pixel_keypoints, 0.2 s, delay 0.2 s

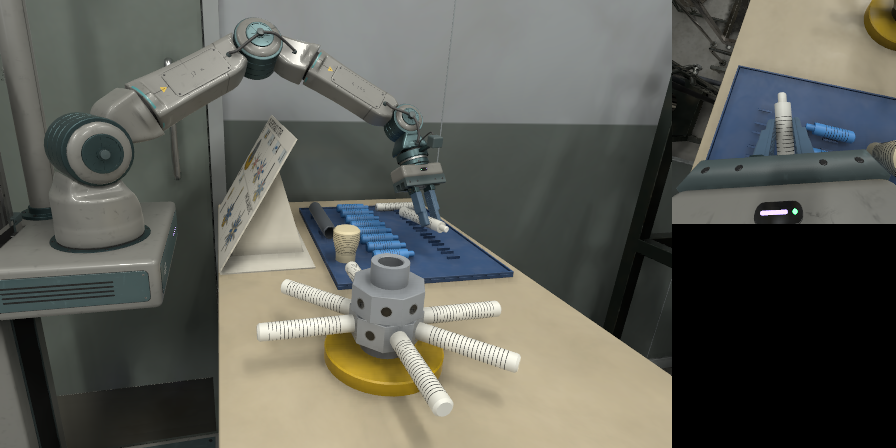R 203 -10 965, 24 96 -16, -85 13 -50, 23. Base. Camera 391, 4 -94 -33

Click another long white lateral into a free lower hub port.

R590431399599520378589520398 B500500500
